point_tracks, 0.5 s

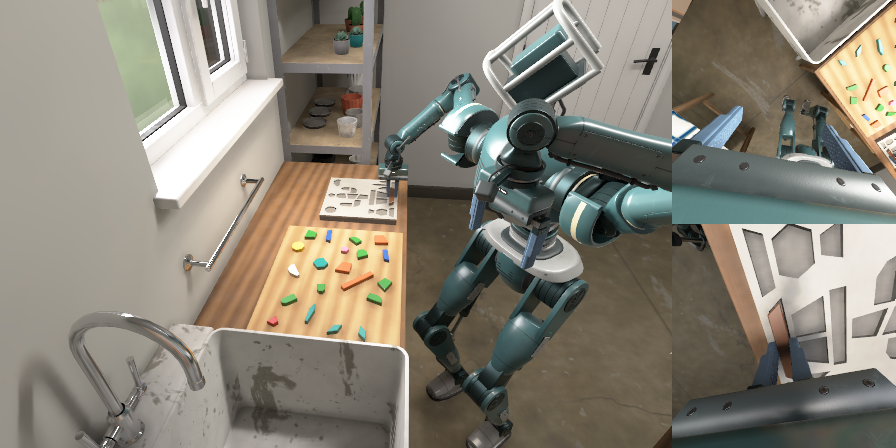R 222 -120 1601, 4 81 58, -99 -6 14, 17. L 283 29 698, 3 81 58, -44 -51 74, 110. Base. Camera 887, -3 -81 -58
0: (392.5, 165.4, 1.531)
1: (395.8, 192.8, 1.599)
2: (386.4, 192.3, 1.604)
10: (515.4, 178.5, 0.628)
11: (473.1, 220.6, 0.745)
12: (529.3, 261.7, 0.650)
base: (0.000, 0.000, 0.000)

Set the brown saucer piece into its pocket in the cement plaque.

0: (392.5, 167.5, 1.536)
1: (393.6, 194.6, 1.605)
2: (388.4, 194.3, 1.608)
10: (515.6, 178.7, 0.628)
11: (473.2, 220.7, 0.745)
12: (529.5, 261.9, 0.649)
